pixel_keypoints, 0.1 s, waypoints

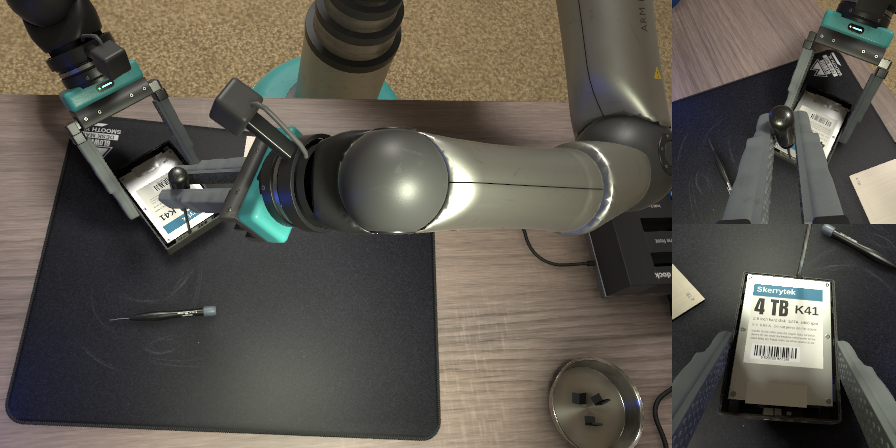R -199 -42 652, 37 81 46, -76 54 -35, 77. L -140 -33 508, -77 -3 64, 33 -87 36, 14. Camera 632, 16 -37 -92

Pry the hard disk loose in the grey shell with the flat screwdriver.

R272303507360415507295473513 L437438499348429495339456504
